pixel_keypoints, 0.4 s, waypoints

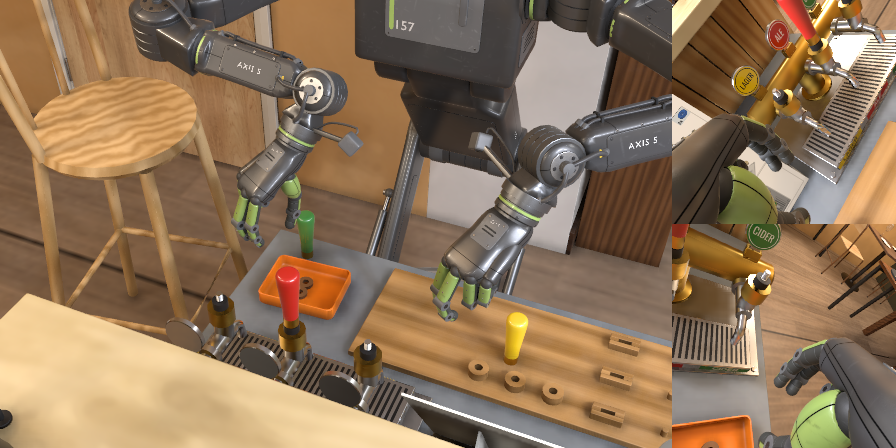R -96 7 1267, 2 76 65, -82 38 -43, 44, tips 15 17 125, 24 76 125, 6 77 126, -10 40 66, -21 39 60. L 171 99 1106, 1 76 65, 81 -39 44, 45, tips 15 -17 124, 23 -77 126, 6 -77 125, -10 -40 66, -22 -39 59. Base. Camera 985, -2 -76 -65

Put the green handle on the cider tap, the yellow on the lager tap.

R464378582476451582457484573t500500500i500500500m500500500r500500499l500500500 L691521560686596560673637551t500500500i500500500m500500500l501500500 B500500500
